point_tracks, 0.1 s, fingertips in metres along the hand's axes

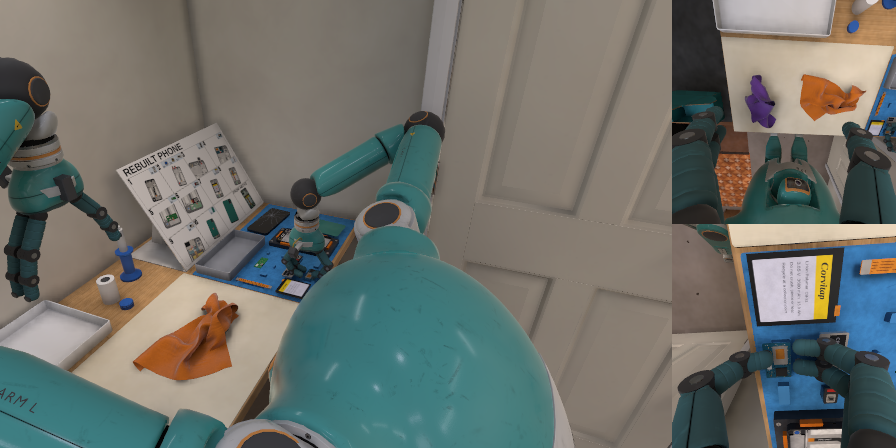R -73 134 1069, -2 86 50, -94 -19 29, 19, tips 0 -19 129, 12 16 131, -12 16 131. L -378 48 598, -2 86 51, 34 -47 81, 126, tips 0 75 145, 12 -74 147, -12 -74 147. Base. Camera 664, 2 -86 -50
0: (306.0, 235.3, 1.009)
1: (313.7, 276.7, 1.063)
2: (299.9, 273.3, 1.074)
3 thumb: (0.000, -0.019, 0.129)
4 index: (0.012, 0.016, 0.131)
5 middle: (-0.012, 0.016, 0.131)
10: (44.0, 180.3, 0.537)
11: (111.5, 231.9, 0.657)
12: (23.6, 286.8, 0.538)
13 thumb: (0.000, 0.075, 0.145)
14 index: (0.012, -0.074, 0.147)
15 middle: (-0.012, -0.074, 0.147)
base: (0.000, 0.000, 0.000)

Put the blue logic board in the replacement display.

0: (306.0, 234.5, 1.007)
1: (313.8, 275.9, 1.062)
2: (299.8, 272.5, 1.073)
3 thumb: (0.000, -0.019, 0.130)
5 middle: (-0.012, 0.016, 0.130)
10: (44.0, 180.2, 0.537)
11: (111.5, 231.8, 0.657)
12: (23.5, 286.8, 0.538)
